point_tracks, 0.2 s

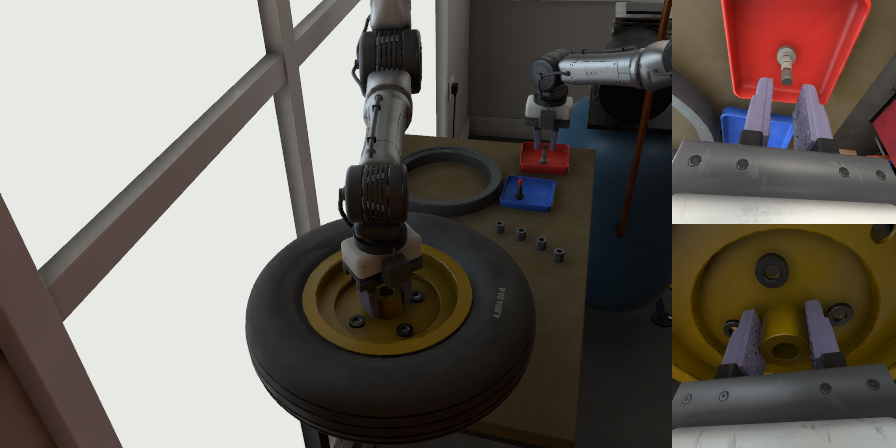R 68 101 906, 10 80 59, 90 -33 29, 38. L 478 -188 1486, 10 80 59, 94 12 -32, 22. Camera 837, -10 -80 -59
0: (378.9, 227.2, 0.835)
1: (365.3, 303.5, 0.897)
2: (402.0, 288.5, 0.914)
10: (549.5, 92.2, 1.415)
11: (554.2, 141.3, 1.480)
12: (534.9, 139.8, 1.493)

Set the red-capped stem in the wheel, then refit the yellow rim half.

0: (378.3, 224.9, 0.831)
1: (376.8, 296.9, 0.899)
2: (389.8, 291.6, 0.905)
10: (548.0, 87.5, 1.395)
11: (552.8, 137.5, 1.459)
12: (533.3, 136.1, 1.473)
